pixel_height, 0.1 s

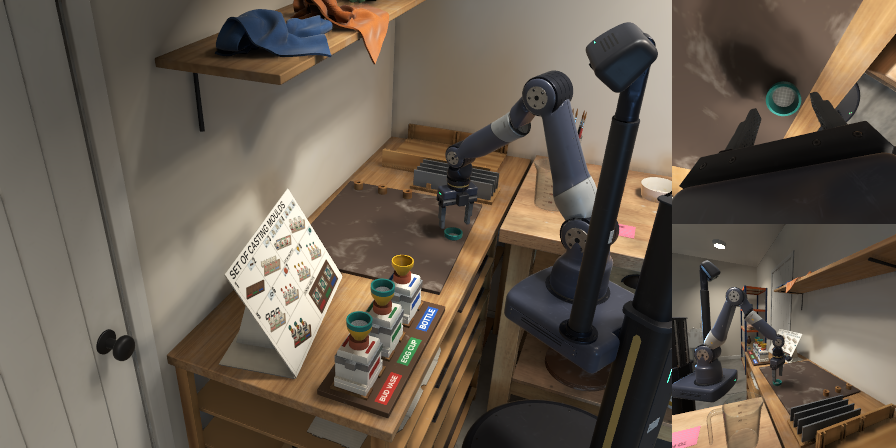R 351 985 1715, 0 100 0, 96 0 29, 74. Base. Camera 1050, 0 50 87, 100 1 0

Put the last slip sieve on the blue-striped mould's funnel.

R453223058
